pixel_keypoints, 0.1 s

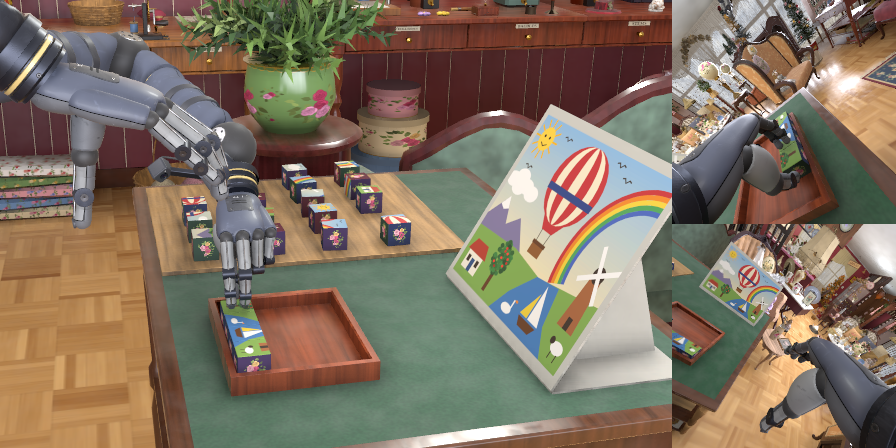R -163 -23 816, 19 90 38, 95 -26 15, 96, tips 15 -12 123, 21 106 124, 4 106 125, -13 107 122, -28 104 102. L -132 93 1238, 5 100 6, -21 -5 98, 43, tips 15 -15 124, 23 -74 126, 6 -74 126, -10 -42 56, -22 -42 51. Camera 578, 2 -94 -35

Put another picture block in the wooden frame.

R275260500t500500500 L394444495396576502402586487t500506500i500489500m500489500r500502505l501503504
